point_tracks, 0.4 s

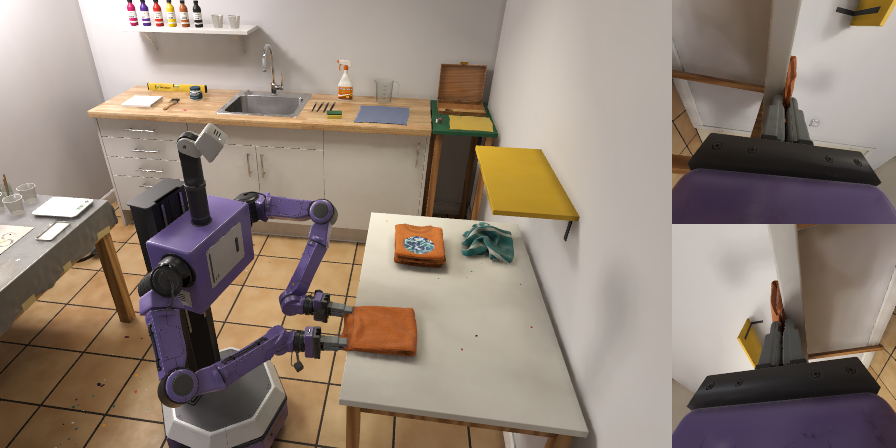R 24 378 1450, 100 4 -7, 0 85 53, 7. L 46 300 1577, 97 12 -19, 0 -85 -53, 8. Base. Camera 1094, 0 -85 -53
0: (304.9, 341.0, 1.458)
1: (342.7, 340.1, 1.443)
2: (342.7, 346.1, 1.457)
10: (314.5, 305.3, 1.599)
11: (348.4, 307.7, 1.570)
12: (348.3, 313.7, 1.584)
base: (0.000, 0.000, 0.000)

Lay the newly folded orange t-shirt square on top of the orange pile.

0: (299.8, 339.3, 1.457)
1: (337.8, 339.9, 1.445)
2: (337.4, 345.7, 1.459)
10: (309.8, 303.7, 1.599)
11: (343.8, 307.4, 1.572)
12: (343.3, 313.1, 1.586)
